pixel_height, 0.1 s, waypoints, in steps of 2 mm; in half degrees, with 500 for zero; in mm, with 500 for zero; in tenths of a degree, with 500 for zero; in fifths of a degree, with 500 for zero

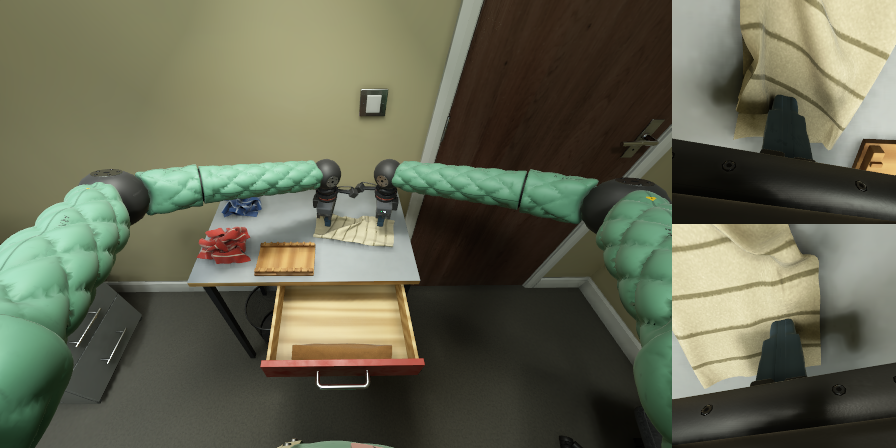R 156 701 672, 0 100 0, 14 0 99, 0. L -29 698 670, 0 100 1, -18 1 -98, 0. Base. Head 0 46. Camera 1516, 0 73 69, 100 0 0

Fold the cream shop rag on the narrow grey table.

R379223405 L327221409 B500500500 E504498
